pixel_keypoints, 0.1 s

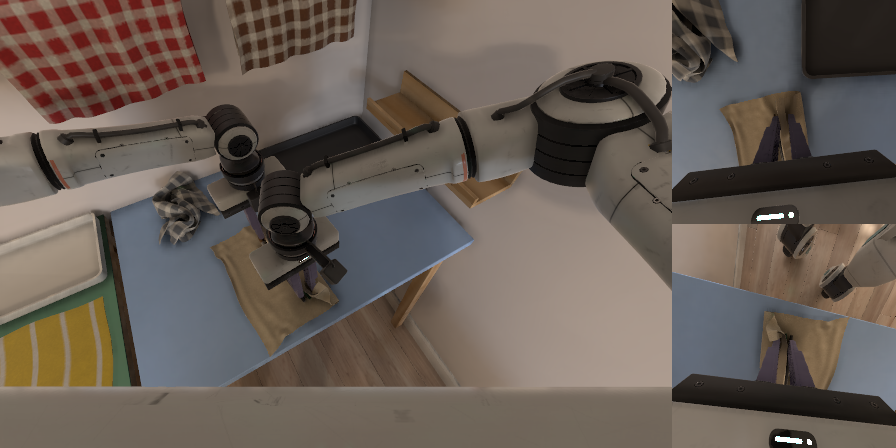R -61 119 569, 0 56 83, -82 47 -32, 16. L -154 11 643, -1 55 83, 82 -47 33, 16. Base. Head 0 56. Camera 570, 0 -56 -83

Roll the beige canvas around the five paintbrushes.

R460549499 L415455499 B500500500
